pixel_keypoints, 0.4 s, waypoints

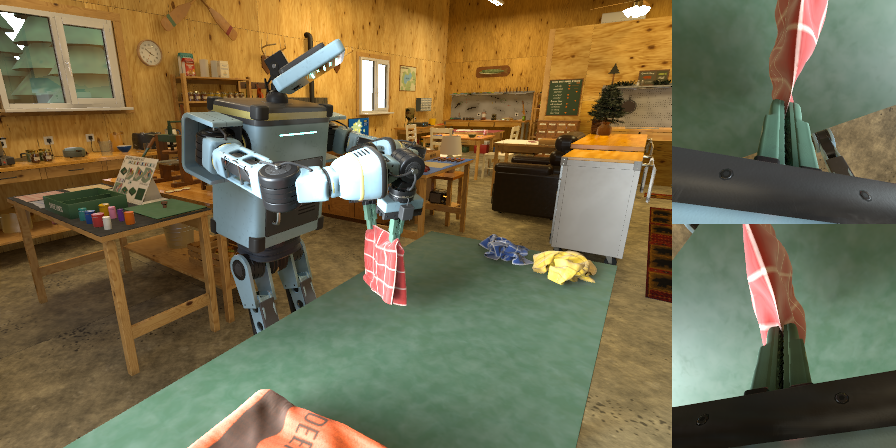R 158 37 1070, -7 87 49, 93 -12 34, 3. L 107 3 1182, 12 99 1, -93 12 -34, 3. Base. Camera 1374, -2 -96 -29

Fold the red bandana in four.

R566461487558522492564521486 L547441495546501496551501491 B500500500
